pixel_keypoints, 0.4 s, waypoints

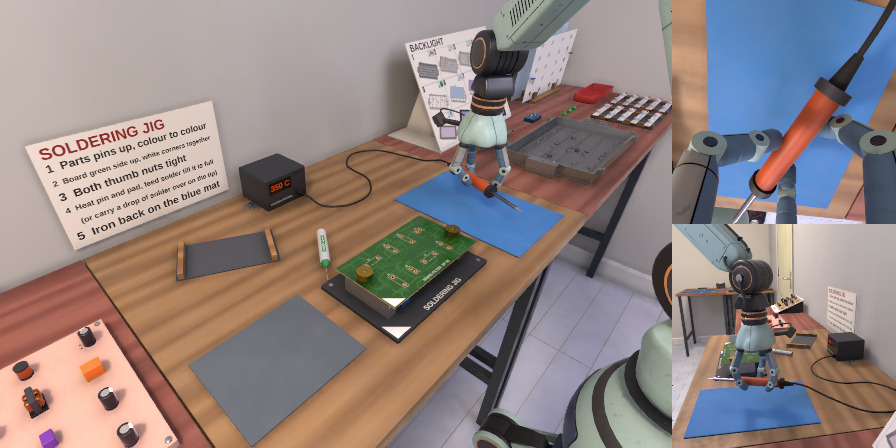R 282 -89 823, 1 82 57, 91 -24 33, 38, tips 0 -10 140, 28 21 147, -29 21 147. Base. Camera 1269, -2 -83 -56

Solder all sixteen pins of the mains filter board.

R633299414610395425625389426t500510494i499493499m501493499 B500500500
